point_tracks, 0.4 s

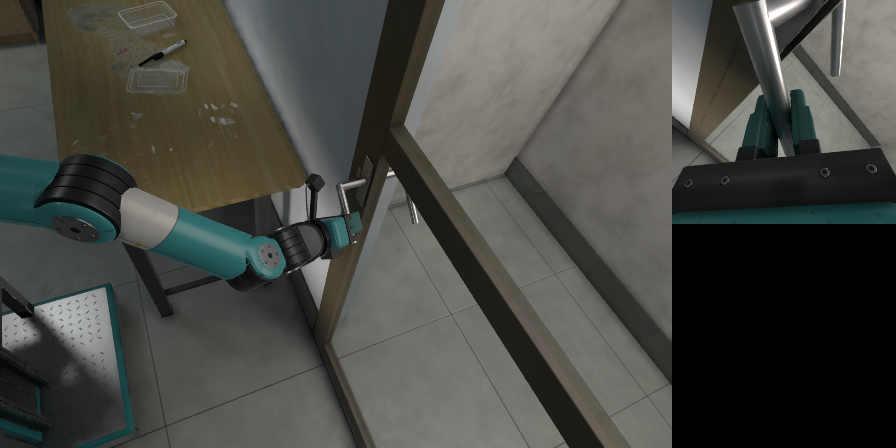R 29 -3 865, 62 -26 74, 75 -9 -65, 16. Camera 1692, 12 -56 -82
0: (310.1, 238.4, 0.776)
1: (342.6, 222.3, 0.877)
2: (356.4, 220.7, 0.853)

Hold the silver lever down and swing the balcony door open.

0: (278.6, 255.2, 0.746)
1: (315.1, 233.7, 0.845)
2: (323.1, 232.3, 0.832)
